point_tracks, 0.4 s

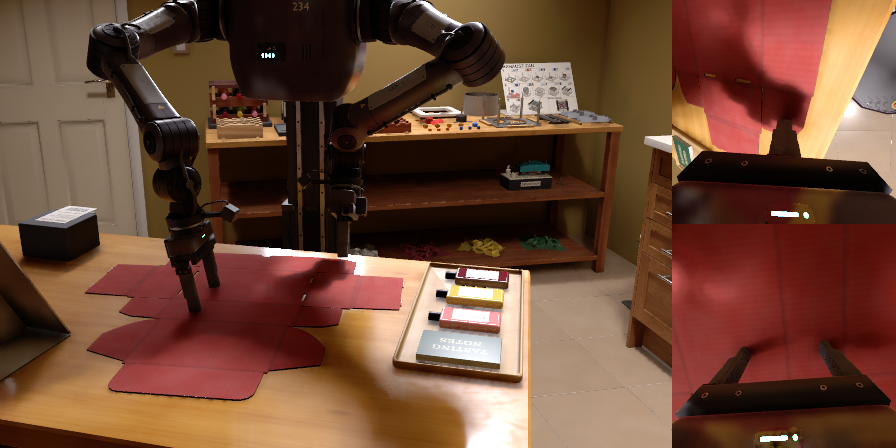R -240 125 1290, 18 94 28, -14 31 -94, 100. L 14 57 1455, -5 99 -11, 12 12 99, 0. Base. Camera 1445, 0 -95 -31
0: (187.8, 229.6, 1.257)
1: (213.2, 279.0, 1.347)
2: (192.3, 305.1, 1.234)
10: (344.5, 193.2, 1.468)
11: (342.5, 251.3, 1.465)
12: (341.4, 250.5, 1.445)
base: (0.000, 0.000, 0.000)

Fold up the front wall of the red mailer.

0: (188.4, 236.7, 1.264)
1: (213.0, 286.2, 1.353)
2: (192.5, 312.0, 1.239)
10: (326.6, 186.8, 1.445)
11: (327.3, 244.2, 1.481)
12: (323.0, 246.6, 1.424)
